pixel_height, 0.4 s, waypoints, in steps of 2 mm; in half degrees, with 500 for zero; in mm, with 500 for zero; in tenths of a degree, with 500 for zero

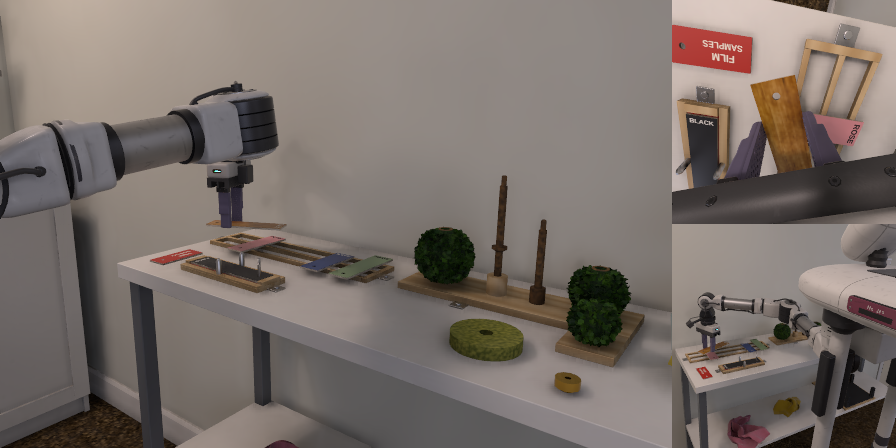R -214 255 1139, 0 100 -1, 26 1 97, 41. Base. Camera 1105, 0 23 97, 100 0 0

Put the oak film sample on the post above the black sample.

R232223425499601499490 B500500500
